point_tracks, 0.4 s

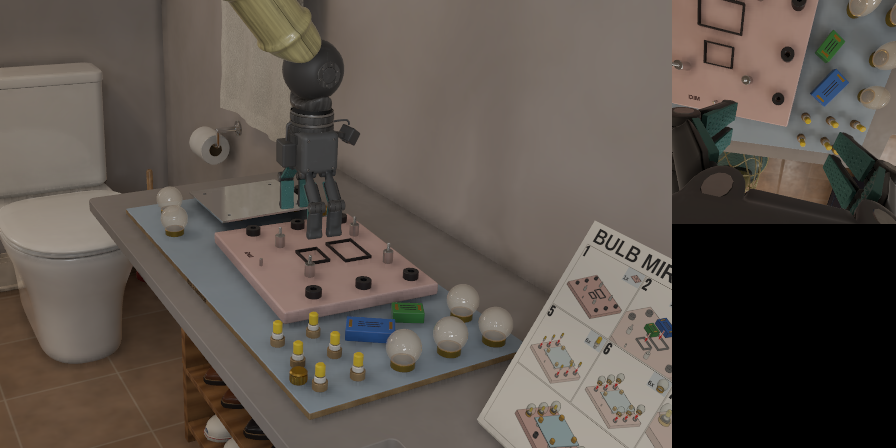R -41 -4 1271, -4 92 38, 37 37 -85, 112. Camera 652, 4 -92 -38
0: (310.2, 144.0, 1.225)
1: (293.8, 205.0, 1.327)
2: (323.8, 236.9, 1.214)

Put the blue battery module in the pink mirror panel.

0: (346.7, 190.0, 1.219)
1: (313.0, 255.1, 1.292)
2: (373.9, 274.7, 1.239)
